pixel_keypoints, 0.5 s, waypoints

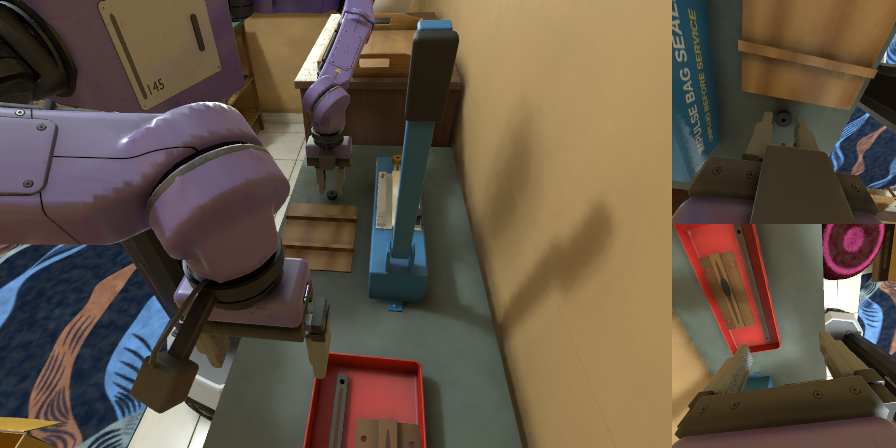R -67 130 349, 4 74 67, -99 -5 11, 94. L -10 -87 825, 4 74 68, -99 -5 12, 33. Base. Camera 524, -4 -74 -67

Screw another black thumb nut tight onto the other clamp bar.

R406579500488701499380684501 L492388518485453516506454516 B500500500
